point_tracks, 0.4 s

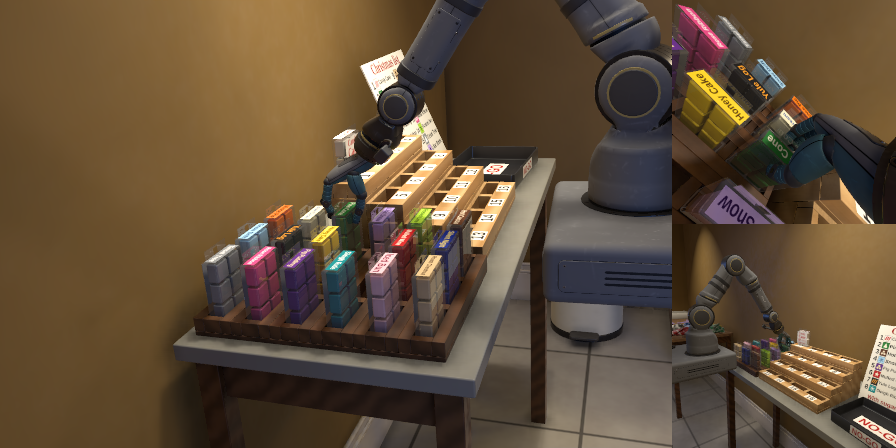R 18 -12 1184, 10 94 32, -93 -3 38, 21, tips 13 23 104, 18 56 105, 4 57 104. Base. Camera 1259, -10 -94 -32
0: (338.7, 146.8, 1.145)
1: (356.9, 216.5, 1.176)
2: (334.4, 215.8, 1.192)
3: (0.013, 0.023, 0.104)
4: (0.018, 0.056, 0.105)
5: (0.004, 0.057, 0.104)
base: (0.000, 0.000, 0.000)

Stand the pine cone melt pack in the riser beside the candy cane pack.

0: (333.8, 92.9, 1.117)
1: (348.6, 165.3, 1.153)
2: (333.5, 166.0, 1.159)
3: (0.014, 0.036, 0.101)
4: (0.018, 0.047, 0.103)
5: (0.004, 0.052, 0.104)
